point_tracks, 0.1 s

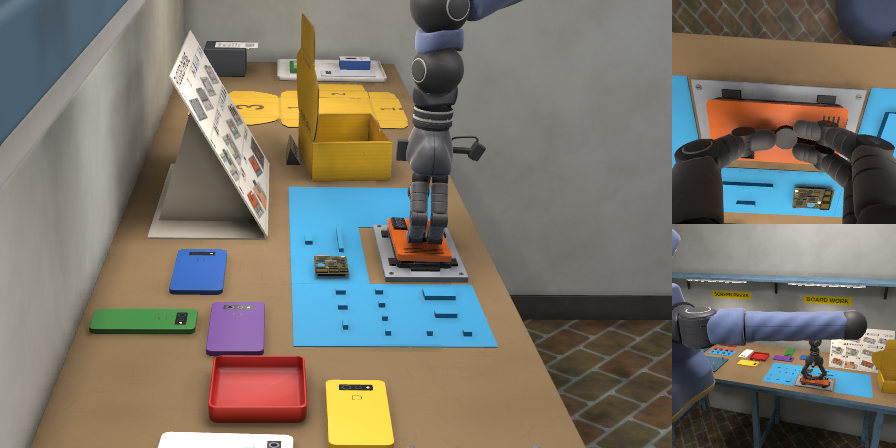R 131 19 1741, -7 94 33, 5 33 -94, 18, tips 0 -20 159, 15 20 160, -15 21 161. Base. Camera 622, 3 -94 -33
0: (427.0, 161.3, 1.702)
1: (417.8, 231.2, 1.759)
2: (420.8, 239.7, 1.723)
3: (0.000, -0.020, 0.159)
4: (0.015, 0.020, 0.160)
5: (-0.015, 0.021, 0.161)
base: (0.000, 0.000, 0.000)

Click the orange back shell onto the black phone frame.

0: (423.0, 162.5, 1.702)
1: (417.3, 234.1, 1.753)
2: (419.2, 239.4, 1.730)
3: (0.000, -0.002, 0.148)
4: (0.015, 0.002, 0.149)
5: (-0.015, 0.003, 0.151)
